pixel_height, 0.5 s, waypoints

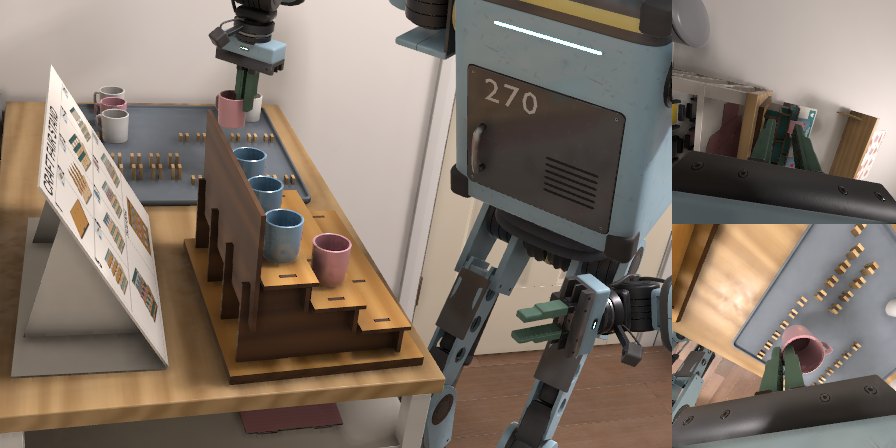R -97 558 1500, -5 100 2, -91 -5 41, 5. L 344 666 1036, -90 -1 -43, 1 -100 1, 24. Base. Camera 724, 5 46 89, 99 -12 0

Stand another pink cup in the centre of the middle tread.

R276121207499530499495
